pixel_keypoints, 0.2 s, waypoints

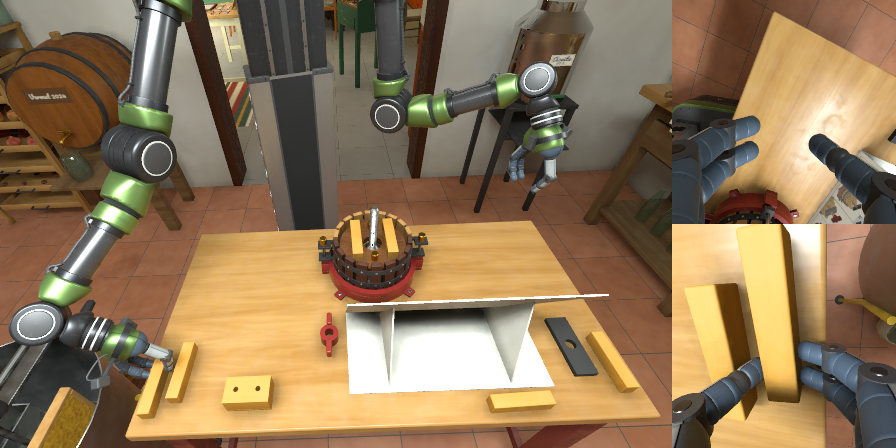R -384 310 723, 28 69 67, -96 22 17, 24, tips 0 -21 145, 12 19 147, -12 20 147. L 482 -109 847, 4 73 68, 36 63 -69, 40, tips 0 29 146, 12 -27 147, -12 -28 147. Base. Camera 730, -3 -73 -68

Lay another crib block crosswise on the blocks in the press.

R284674500328711502318713498t500530486i500480491m500477491 L706371500698445497679424503t500500500i500500500m500500500 B500500500
